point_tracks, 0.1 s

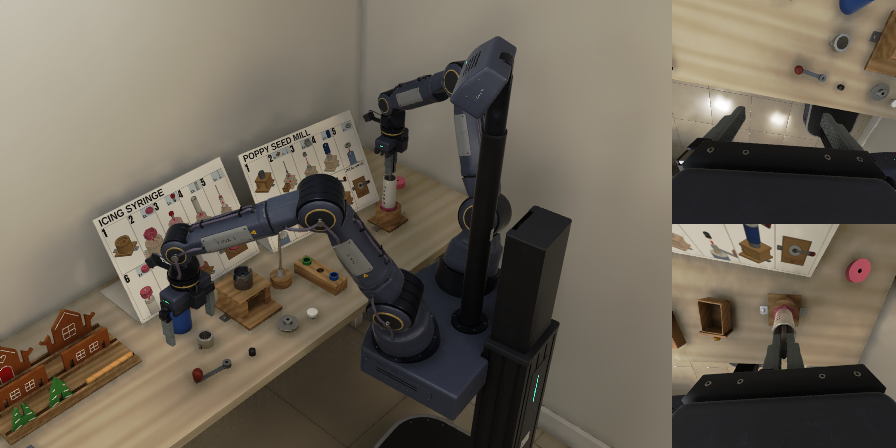R 160 -161 2473, 0 81 59, 58 -48 66, 7. L -320 222 1857, 0 81 59, 60 -47 64, 110. Base. Camera 2322, 1 -81 -59
0: (391.2, 132.7, 2.402)
1: (387.0, 170.2, 2.464)
2: (391.9, 166.2, 2.482)
10: (184.1, 282.0, 1.786)
11: (210.3, 307.9, 1.899)
12: (168.0, 340.2, 1.815)
base: (0.000, 0.000, 0.000)

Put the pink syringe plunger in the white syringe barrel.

0: (391.0, 136.5, 2.409)
1: (387.4, 173.3, 2.474)
2: (391.1, 170.2, 2.487)
10: (184.2, 282.0, 1.786)
11: (210.3, 307.9, 1.899)
12: (168.1, 340.1, 1.815)
base: (0.000, 0.000, 0.001)
